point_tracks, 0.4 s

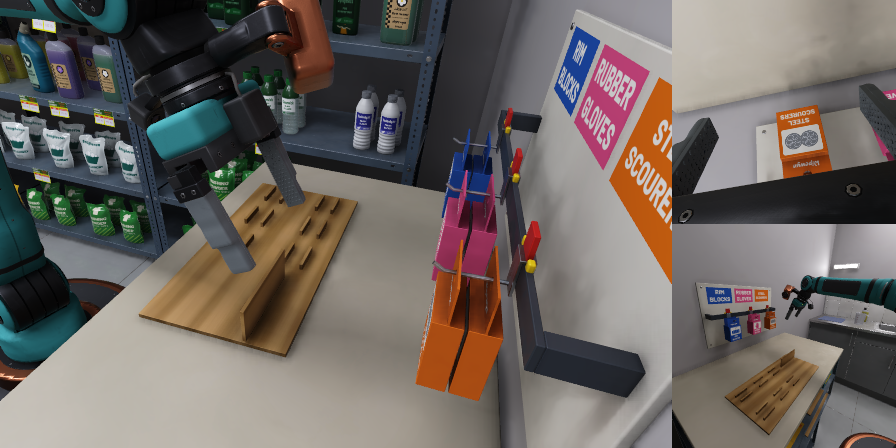R -64 -2 386, 38 84 38, 29 -50 81, 110. Camera 481, 6 -83 -55
0: (204.0, 100.5, 0.340)
1: (234.5, 260.8, 0.334)
2: (293.3, 191.1, 0.439)

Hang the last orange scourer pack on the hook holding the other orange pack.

0: (187.0, 91.4, 0.340)
1: (216.7, 251.8, 0.333)
2: (279.8, 184.2, 0.439)
